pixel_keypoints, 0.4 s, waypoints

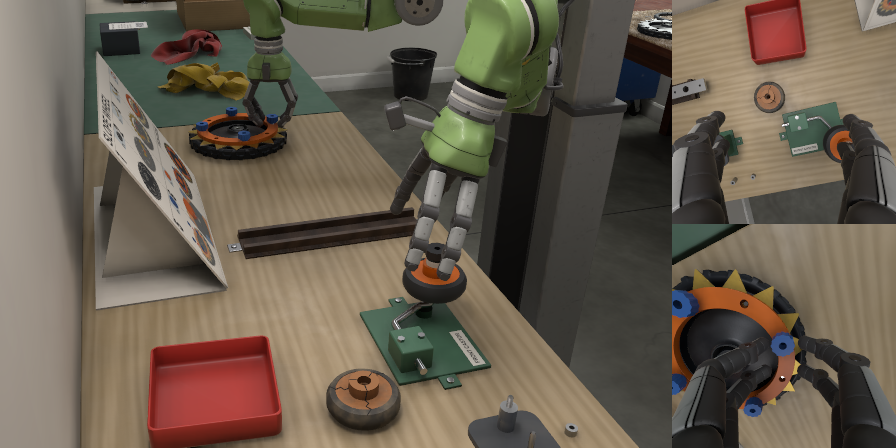R -143 -234 1596, -1 88 48, 100 4 -5, 32, tips 18 -24 147, 18 24 147, -18 23 146, -18 -23 147. L 97 11 832, -32 87 38, -3 -41 91, 126, tips 18 74 147, 18 -74 147, -18 -74 147, -18 74 147. Base. Camera 1438, 1 -88 -48

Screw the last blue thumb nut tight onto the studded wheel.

R439261502430345491451335514t500500500i500501500m500500500r500500500 L623372500 B500500500
